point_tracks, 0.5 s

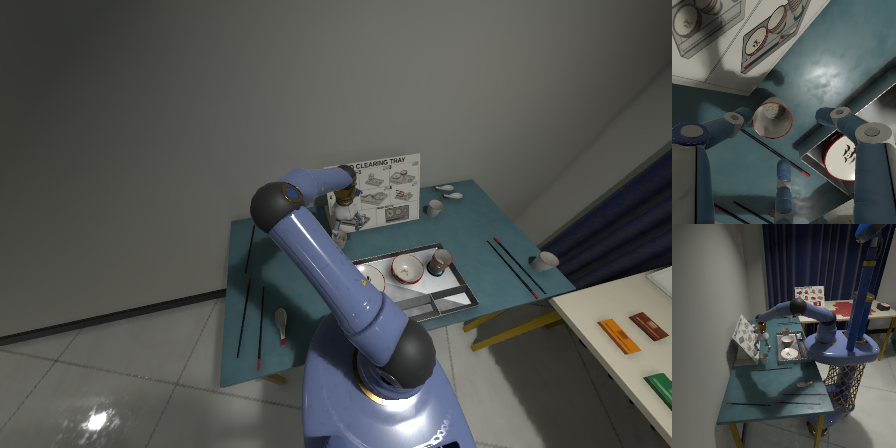R 34 13 876, 4 62 78, 46 69 -56, 78, tips 0 -47 146, 41 23 146, -41 23 146. Base. Camera 1600, 0 -63 -78
0: (343.5, 205.5, 0.782)
1: (337.9, 217.9, 0.904)
2: (349.9, 235.4, 0.849)
3: (0.000, -0.047, 0.146)
4: (0.041, 0.023, 0.146)
5: (-0.041, 0.023, 0.146)
base: (0.000, 0.000, 0.000)

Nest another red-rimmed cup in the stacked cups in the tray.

0: (339.3, 206.7, 0.797)
1: (333.7, 218.8, 0.919)
2: (345.4, 236.2, 0.863)
4: (0.041, 0.024, 0.147)
5: (-0.041, 0.023, 0.147)
